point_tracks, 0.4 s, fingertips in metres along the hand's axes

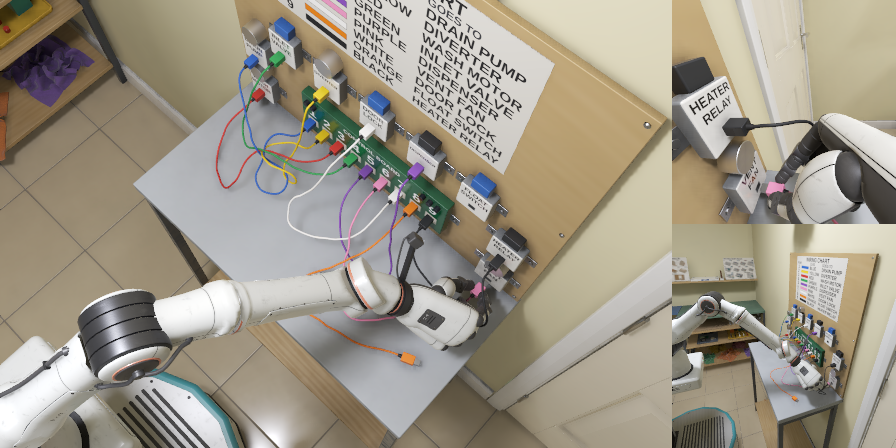R 269 134 1345, 50 -19 84, 69 67 -26, 4, tips 21 48 177, 23 82 179, 9 64 89, -14 61 79, -32 60 72. Base. Camera 1368, -1 -38 -92
0: (451.6, 310.4, 1.244)
1: (469.6, 287.8, 1.348)
2: (478.6, 296.3, 1.342)
3 thumb: (0.021, 0.048, 0.177)
4 index: (0.023, 0.082, 0.179)
5 middle: (0.009, 0.064, 0.089)
6 ring: (-0.014, 0.061, 0.079)
7 little: (-0.032, 0.060, 0.072)
base: (0.000, 0.000, 0.000)

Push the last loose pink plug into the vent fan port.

0: (455.2, 308.0, 1.245)
1: (473.1, 285.9, 1.349)
2: (480.8, 293.1, 1.344)
3 thumb: (0.023, 0.061, 0.174)
4 index: (0.024, 0.069, 0.175)
5 middle: (0.009, 0.063, 0.089)
7 little: (-0.030, 0.059, 0.072)
base: (0.000, 0.000, 0.001)
